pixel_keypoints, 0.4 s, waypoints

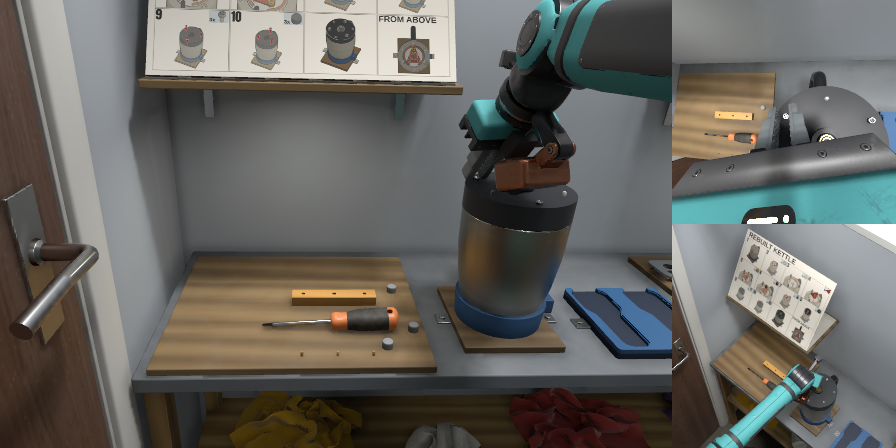R 207 -80 709, -19 52 84, 96 -9 27, 15. Base. Camera 451, 3 -91 -41

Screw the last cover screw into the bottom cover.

R693330517631421494645415507 B500500500
